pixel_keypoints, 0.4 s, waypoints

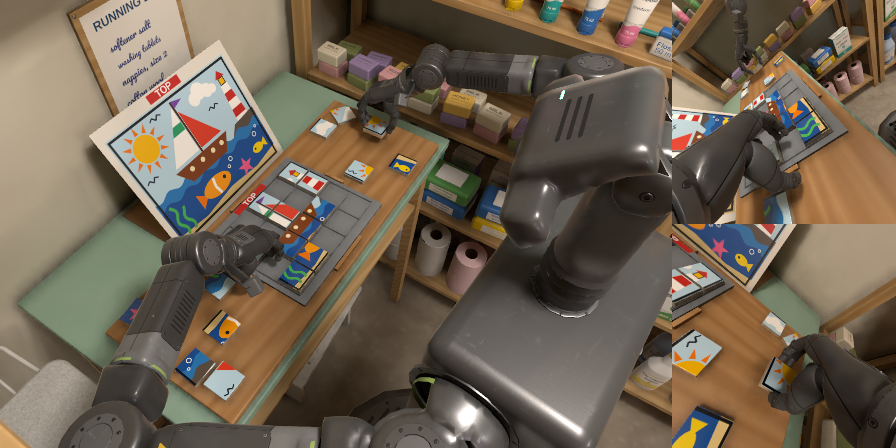R 101 -243 1235, -1 60 80, -86 -42 30, 48, tips 15 15 124, 23 78 126, 6 78 125, -10 40 62, -21 40 56. L -142 86 982, 4 54 84, -56 71 -43, 60, tips 15 -9 124, 24 -84 125, 6 -84 126, -10 -40 63, -21 -39 58. Base. Camera 911, 1 -60 -80

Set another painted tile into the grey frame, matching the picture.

R543311468549377472529364469t501511498i499494500m500494499r500500496l500500497 L369516505368589500395549501t500500500i500500500m500500500r500500503l500500502 B500500500
